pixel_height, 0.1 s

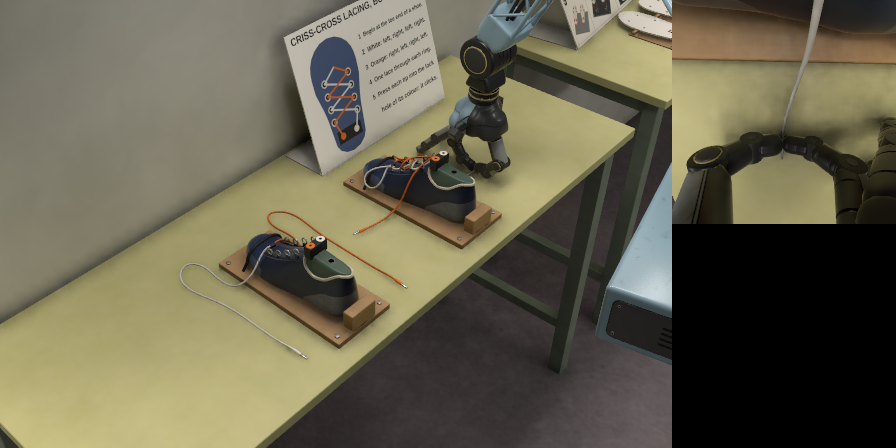R 273 1084 1498, -1 100 1, -71 -2 71, 0, tips 0 -13 157, 30 121 160, 0 8 159, -30 122 159. Base. Camera 1087, -1 63 77, 100 2 0

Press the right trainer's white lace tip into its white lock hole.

R473170000500500500500t500502500i500496503m500495498r500498501 B500500500
